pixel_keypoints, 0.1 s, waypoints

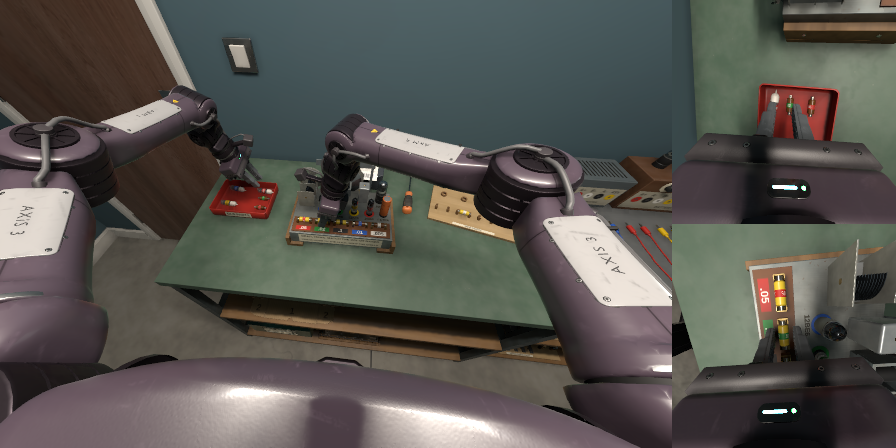R -39 -15 666, -25 56 79, 10 -80 60, 25. L -264 -146 746, 35 46 81, -11 89 -45, 22. Base. Camera 608, 0 -60 -80

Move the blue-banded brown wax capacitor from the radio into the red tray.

R498439456486491463488473464 L398399482423447481426428487 B500500500
